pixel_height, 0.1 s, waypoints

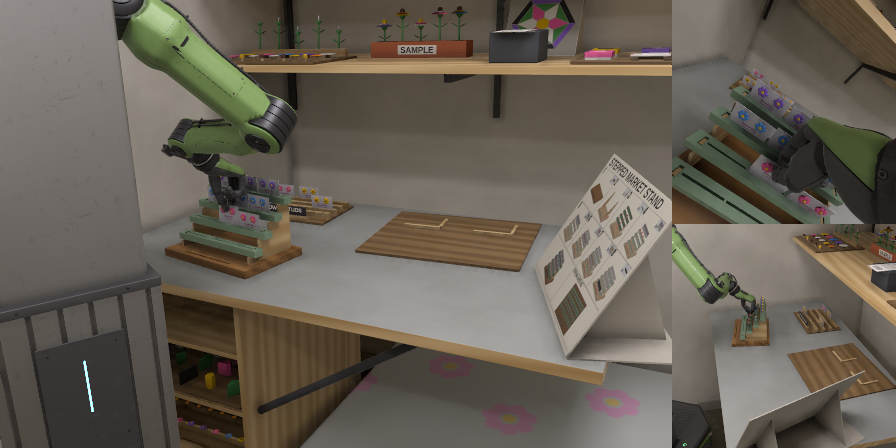R -275 430 1544, 5 100 4, 62 -7 78, 0, tips 21 42 124, 21 54 125, 6 34 78, -10 33 67. Base. Camera 559, -1 30 95, 100 3 0

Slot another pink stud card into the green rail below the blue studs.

R229208121499500500500t501503499i500497499r500500500 B500500500
